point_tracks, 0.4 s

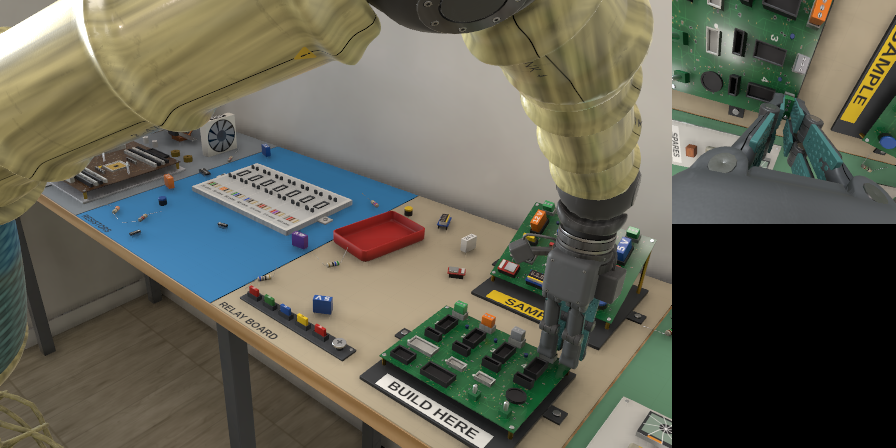R 295 157 788, 0 89 46, 68 -34 65, 11. Base. Camera 556, 0 -89 -46
0: (578.9, 265.1, 0.733)
1: (556.9, 349.7, 0.778)
2: (567.1, 338.5, 0.798)
base: (0.000, 0.000, 0.000)

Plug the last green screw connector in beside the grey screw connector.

0: (578.9, 265.2, 0.732)
1: (554.3, 352.4, 0.773)
2: (569.3, 336.1, 0.802)
